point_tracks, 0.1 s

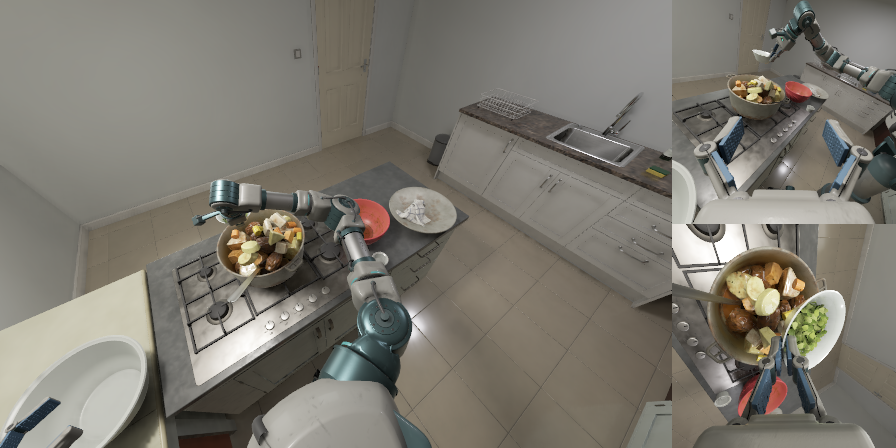R -328 -8 760, -24 28 93, -45 -88 15, 5. L -475 331 393, 41 -59 70, 89 9 -44, 96. Base. Head -57 49. Camera 993, 0 -66 -75
0: (231.7, 208.5, 0.649)
1: (239.6, 223.7, 0.758)
2: (236.8, 217.4, 0.762)
10: (-43.8, 513.8, 0.310)
11: (77.2, 428.2, 0.368)
12: (53.4, 397.2, 0.419)
base: (0.000, 0.000, 0.000)
head: (-0.989, 0.849)

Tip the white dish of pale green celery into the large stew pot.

0: (231.0, 210.9, 0.648)
1: (239.1, 225.0, 0.759)
2: (236.9, 219.8, 0.762)
10: (-44.1, 514.2, 0.310)
11: (77.0, 428.4, 0.368)
12: (53.2, 397.4, 0.419)
